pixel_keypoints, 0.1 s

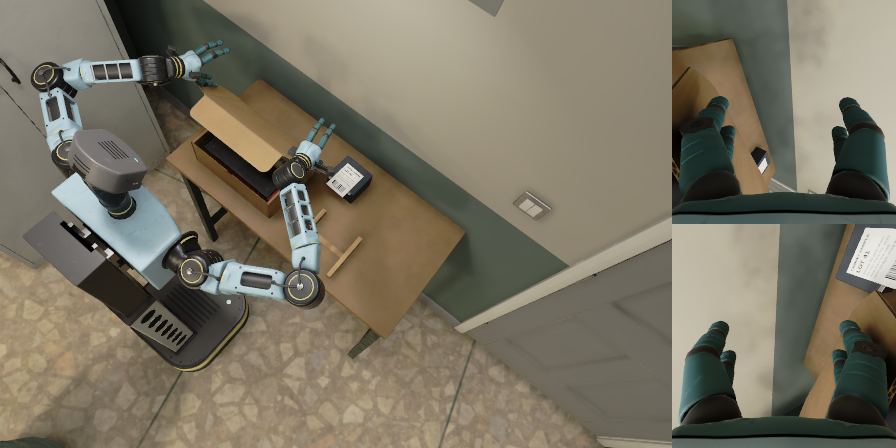R -46 -244 1382, 35 -53 77, -30 71 63, 112, tips 19 -66 131, 19 66 131, -19 66 131, -19 -66 131. L -378 -506 1453, 63 -31 71, 45 -59 -66, 112, tips 18 66 131, 19 -66 131, -19 -66 131, -19 66 131. Base. Camera 1486, 10 -38 -92

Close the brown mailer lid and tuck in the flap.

R467403500489350500477404500t500500500i500500500m500500500r500500500 L348266500387236500375287500t500500500i500500500m500500499r500500500 B500500500
